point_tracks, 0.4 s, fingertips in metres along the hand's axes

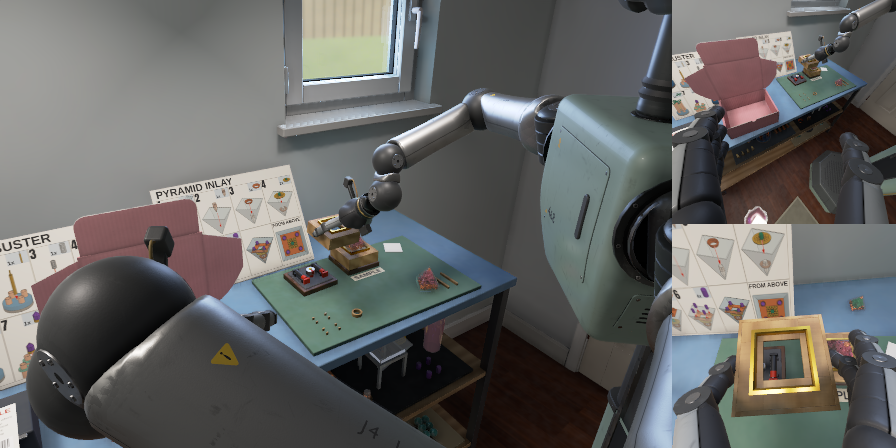R -1 11 1290, -49 33 81, 80 -21 57, 96, tips 0 -59 145, 23 79 145, 0 55 147, -23 79 145. L -152 105 531, -2 6 100, 100 2 2, 126, tips 0 76 145, 23 -74 147, 0 -74 147, -23 -74 147. Base. Camera 750, 2 -90 -44
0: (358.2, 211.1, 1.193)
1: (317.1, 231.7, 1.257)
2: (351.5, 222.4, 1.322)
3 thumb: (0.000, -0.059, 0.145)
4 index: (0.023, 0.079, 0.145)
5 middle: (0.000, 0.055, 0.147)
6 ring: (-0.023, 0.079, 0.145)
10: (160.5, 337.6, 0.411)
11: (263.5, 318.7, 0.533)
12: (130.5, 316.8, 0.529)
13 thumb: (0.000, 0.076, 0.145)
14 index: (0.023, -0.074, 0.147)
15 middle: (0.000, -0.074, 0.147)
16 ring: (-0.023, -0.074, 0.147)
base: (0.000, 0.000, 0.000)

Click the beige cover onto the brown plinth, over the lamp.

0: (328.3, 232.7, 1.197)
1: (295.0, 255.6, 1.270)
2: (326.5, 244.9, 1.322)
3 thumb: (0.000, -0.029, 0.144)
5 middle: (0.000, 0.011, 0.140)
10: (158.5, 339.2, 0.411)
11: (262.1, 319.8, 0.532)
12: (128.9, 317.8, 0.529)
